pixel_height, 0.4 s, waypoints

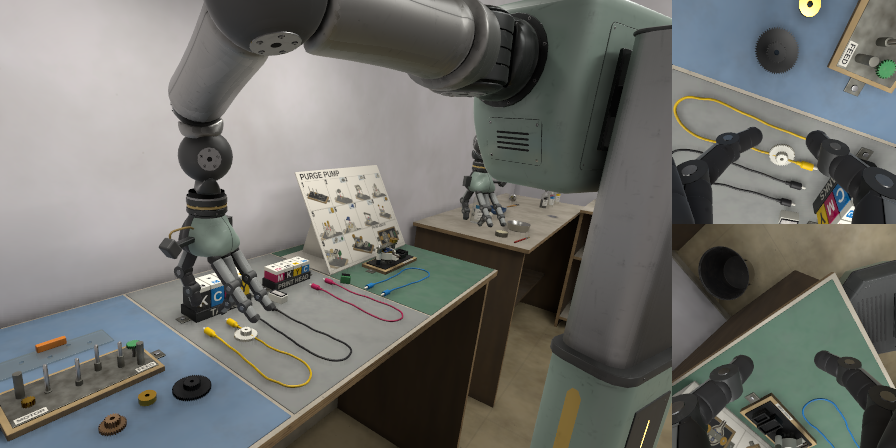R 452 279 1226, -1 100 1, 35 1 -94, 50, tips 0 -35 145, 23 103 129, 0 33 147, -23 101 131. L -184 305 600, 1 100 1, -92 0 39, 35, tips 0 28 145, 23 -101 131, 0 -26 147, -23 -98 134. Base. Camera 427, 2 26 97, 100 -7 0

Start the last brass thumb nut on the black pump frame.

R473217147500500500501t500500500i500500500m500499500r500501499 L150334102500504501500t500500500i500497497m500500500r500495495 B500500500
